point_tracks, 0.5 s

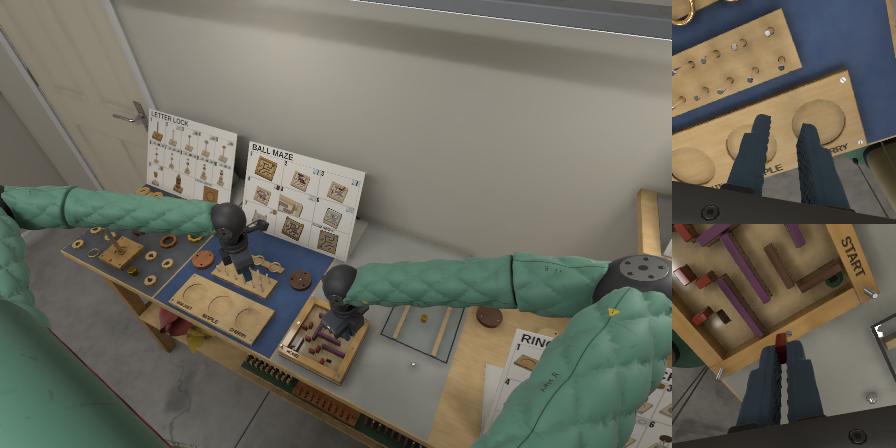R 31 276 956, 8 70 71, 71 -54 45, 7. L -249 135 1047, 4 68 73, 47 63 -62, 22. Base. Camera 989, -4 -68 -73
0: (344.4, 306.6, 0.871)
1: (343.5, 336.0, 0.950)
2: (350.9, 328.9, 0.962)
10: (235.0, 244.1, 0.960)
11: (247.5, 277.4, 1.035)
12: (242.6, 266.7, 1.060)
base: (0.000, 0.000, 0.000)

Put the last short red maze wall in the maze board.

0: (320.1, 331.5, 0.869)
1: (325.2, 356.0, 0.953)
2: (328.9, 349.0, 0.964)
10: (235.2, 244.2, 0.961)
11: (247.6, 277.5, 1.035)
12: (242.7, 266.8, 1.061)
